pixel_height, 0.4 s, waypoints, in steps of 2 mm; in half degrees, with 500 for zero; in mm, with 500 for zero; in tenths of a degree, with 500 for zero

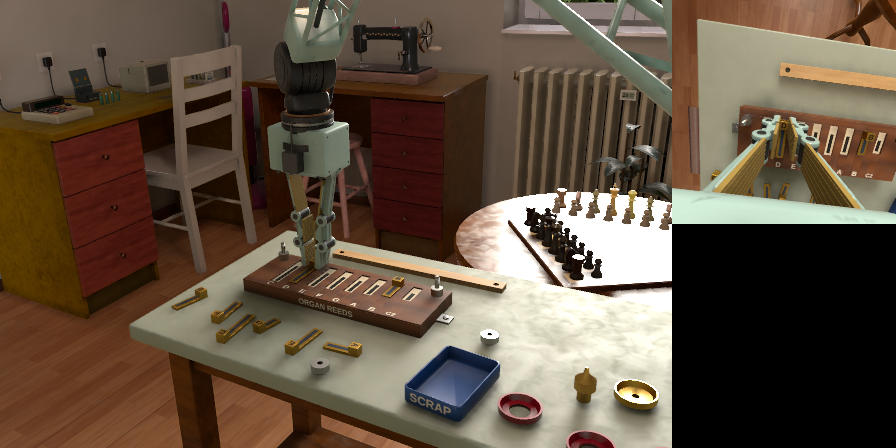R -60 515 1140, 0 100 -1, 85 0 -53, 16. Base. Camera 1326, -2 37 93, 100 4 0

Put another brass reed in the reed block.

R314250408500500500514 B500500500
